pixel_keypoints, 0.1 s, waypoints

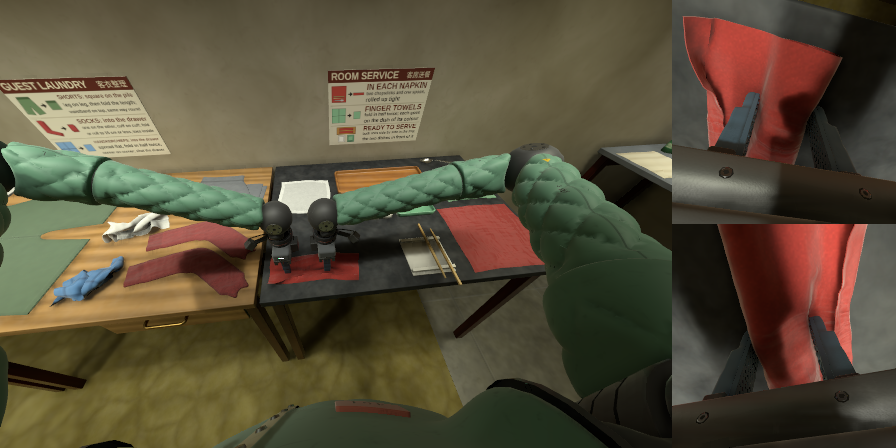R -31 120 735, 0 69 72, 11 72 -69, 46. L -157 127 730, 0 68 73, -11 -73 68, 45. Base. Head -7 46. Camera 1431, 0 -69 -72

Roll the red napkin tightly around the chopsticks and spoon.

R489518501489543496490564505 L445521502452546496451567504 B500500500 E500500
